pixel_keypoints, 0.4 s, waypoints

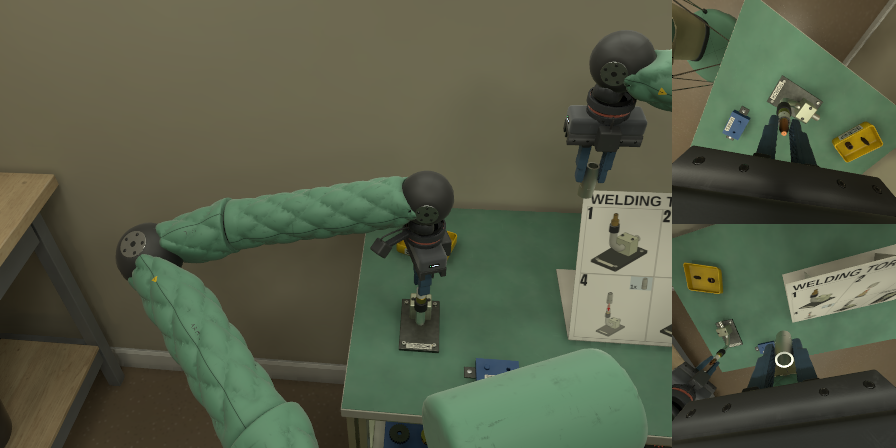R 429 -84 1044, 6 73 68, 99 5 -14, 24. L 158 110 1141, 6 73 68, -19 -66 73, 17. Camera 1038, -6 -73 -68

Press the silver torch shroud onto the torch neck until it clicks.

R768334499745423498757424501 L587517499579576500590598498
